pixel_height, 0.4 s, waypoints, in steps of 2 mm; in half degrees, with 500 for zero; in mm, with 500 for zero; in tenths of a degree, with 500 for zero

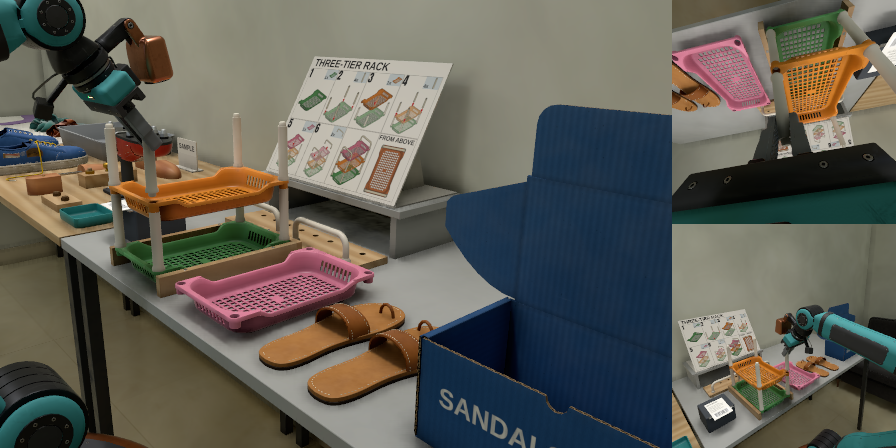R -289 160 961, 44 80 41, -68 0 73, 16. Base. Camera 1195, 0 29 96, 100 -1 0

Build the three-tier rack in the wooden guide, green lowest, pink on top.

R149139518500500500484 B500500500
